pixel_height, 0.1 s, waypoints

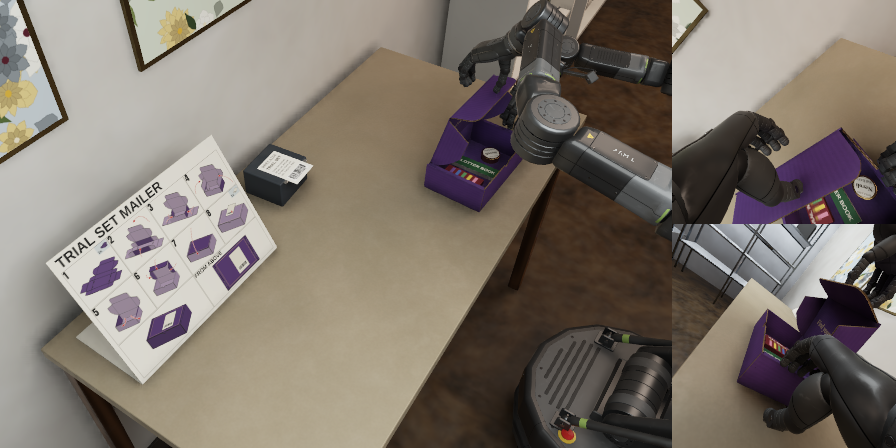R 480 1017 1318, -31 90 -32, -61 -44 -65, 60, tips 15 9 124, 21 84 125, 4 84 125, -13 84 122, -27 87 110. L 344 839 1250, -2 100 1, 81 2 -59, 49, tips 15 -15 125, 21 -79 126, 4 -80 125, -12 -79 122, -27 -82 109. Base. Camera 1089, 0 73 69, 100 0 0

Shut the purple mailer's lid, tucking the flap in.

R519127063501500497497t500499500i500500500m499495500r500500500 L490101209506500508501t499501499i500500500r500500500l500499500 B500500500
